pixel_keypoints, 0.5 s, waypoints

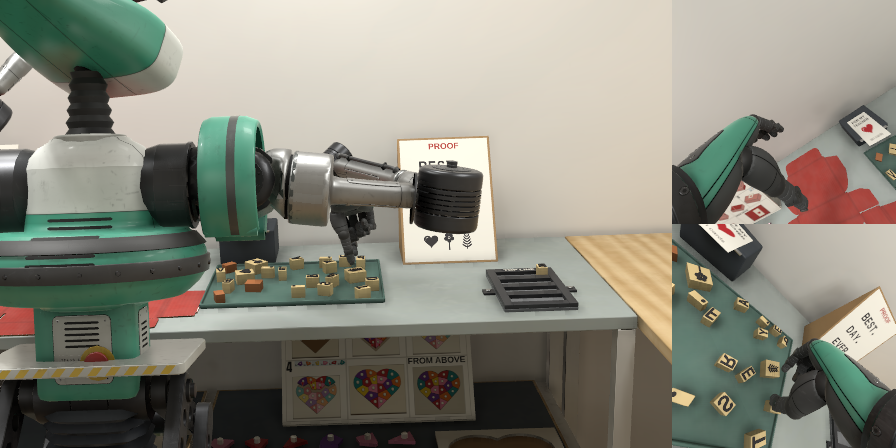R 31 56 1728, 21 95 22, 14 -25 96, 24, tips 14 20 125, 15 74 125, 7 43 74, -10 40 66, -21 39 59. L -399 -279 1771, 4 97 25, -1 25 -97, 96, tips 15 12 123, 21 -106 124, 4 -106 125, -13 -107 122, -28 -104 102. Base. Camera 551, -4 -97 -25

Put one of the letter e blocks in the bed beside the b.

R397460497406556495413544498i500499500m500500500r500500500l500500500 L293196500292293500305285500 B500500500
